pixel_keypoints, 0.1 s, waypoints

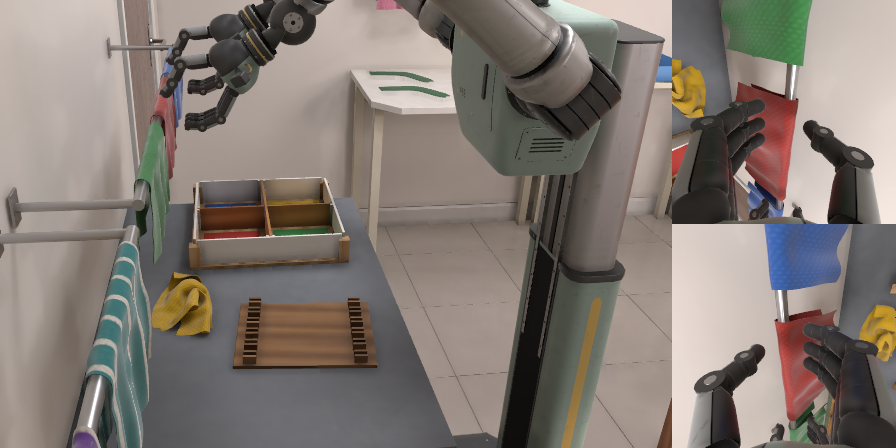R -290 -293 1375, -82 56 13, 55 71 44, 44, tips 0 -32 145, 23 30 146, 0 30 147, -23 30 147. L -261 -202 1210, -81 57 13, -56 -70 -44, 44, tips 0 32 145, 23 -30 147, 0 -30 147, -23 -30 147. Base. Camera 800, 3 -90 -44

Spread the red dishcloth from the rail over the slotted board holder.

R397216500339254501358290499t500500500i500500500m500500500r500500500 L400258499333302501356342499t500500500i500500500m500500500r500500500 B500500499
